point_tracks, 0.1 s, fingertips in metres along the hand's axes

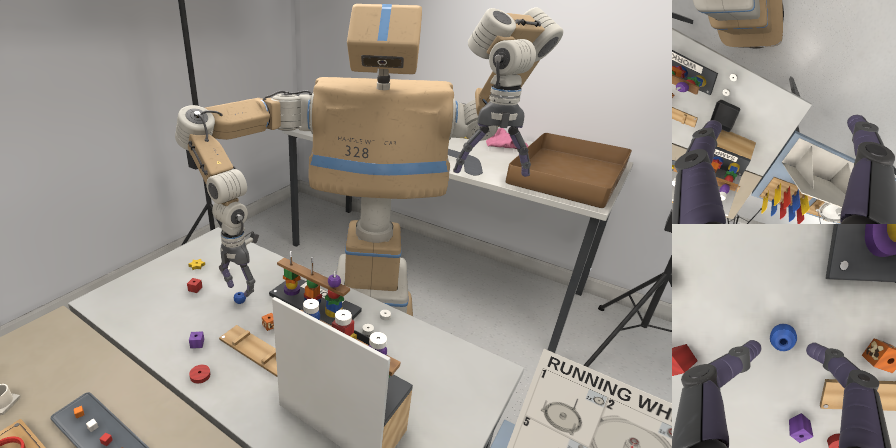R -268 175 1267, -1 87 49, 80 30 -52, 47, tips 0 -32 146, 0 31 147. L 346 -123 1023, -2 88 47, 100 6 -8, 126, tips 0 75 146, 0 -74 147. Base. Camera 1630, 1 -87 -49
0: (233.5, 249.8, 1.208)
1: (229.4, 282.1, 1.284)
2: (246.1, 291.1, 1.250)
3 thumb: (0.000, -0.032, 0.146)
4 index: (0.000, 0.031, 0.147)
10: (500.6, 114.1, 0.967)
11: (524.4, 169.4, 1.017)
12: (457.2, 166.2, 1.028)
13 thumb: (0.000, 0.075, 0.146)
14 index: (0.000, -0.074, 0.147)
base: (0.000, 0.000, 0.000)

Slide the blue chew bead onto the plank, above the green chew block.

0: (234.0, 254.8, 1.216)
1: (229.9, 286.5, 1.292)
2: (246.7, 295.7, 1.257)
3 thumb: (0.000, -0.033, 0.146)
4 index: (0.000, 0.032, 0.147)
10: (500.5, 114.2, 0.966)
11: (524.3, 169.5, 1.017)
12: (457.2, 166.2, 1.028)
